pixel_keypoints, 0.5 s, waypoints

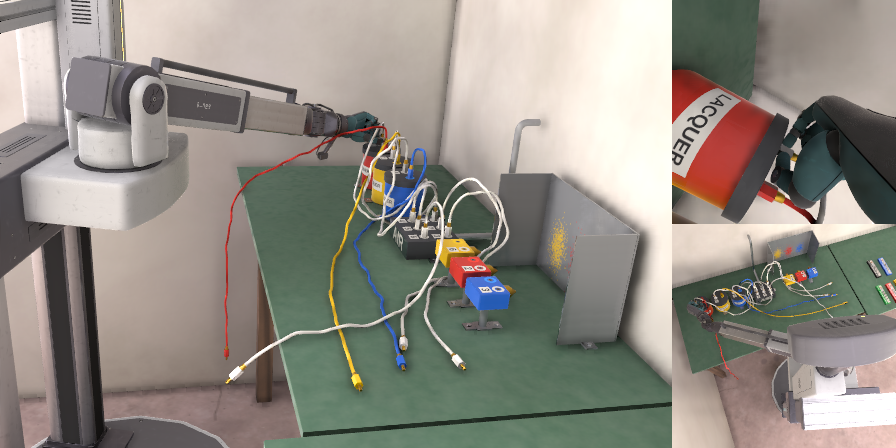R 138 -236 2146, 94 33 -2, 14 -37 92, 0, tips 17 38 105, 19 58 103, 7 32 69, -8 29 62, -17 31 55. Base. Camera 1518, 5 -92 -38

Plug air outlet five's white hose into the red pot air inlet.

R508345496549367494550363498t502506495i501492496m500499499r499499499l501500500 B500500500
